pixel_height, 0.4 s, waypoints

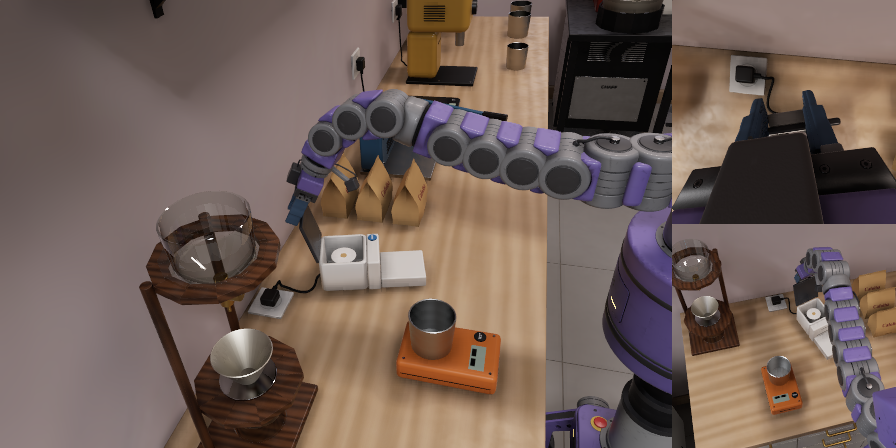R -154 702 1009, -46 89 1, 3 0 100, 40. Base. Camera 898, -5 59 80, 100 8 0

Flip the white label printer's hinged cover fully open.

R292210199500500501542 B500500500
